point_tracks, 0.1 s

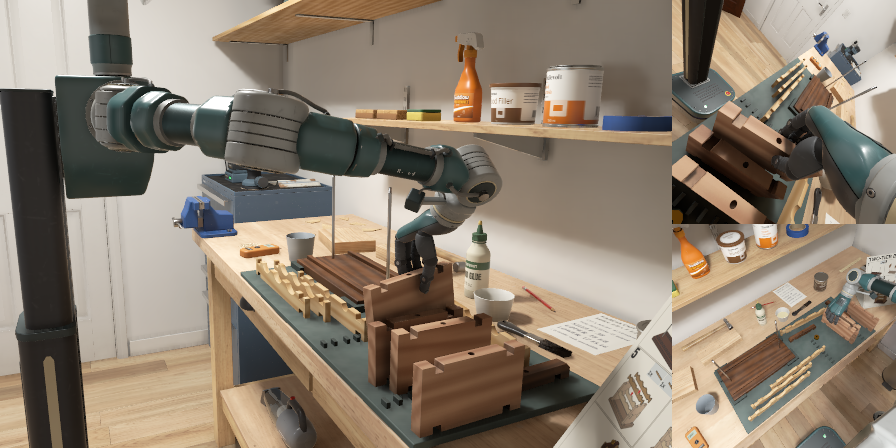R 137 99 958, 3 97 25, -58 -19 79, 16, tips 15 27 125, 24 58 126, 4 59 126, -12 58 122, -26 58 109. Base. Camera 448, 1 -98 -21
0: (415.3, 212.8, 0.928)
1: (422.2, 283.7, 0.943)
2: (407.6, 278.0, 0.972)
3: (0.015, 0.027, 0.125)
4: (0.024, 0.058, 0.126)
5: (0.004, 0.059, 0.126)
6: (-0.012, 0.058, 0.122)
7: (-0.026, 0.058, 0.109)
base: (0.000, 0.000, 0.000)

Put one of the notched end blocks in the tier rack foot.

0: (417.6, 212.9, 0.922)
1: (420.8, 282.7, 0.946)
2: (412.1, 279.1, 0.962)
3: (0.014, 0.060, 0.112)
4: (0.020, 0.040, 0.118)
5: (0.004, 0.054, 0.123)
6: (-0.012, 0.052, 0.120)
7: (-0.025, 0.057, 0.109)
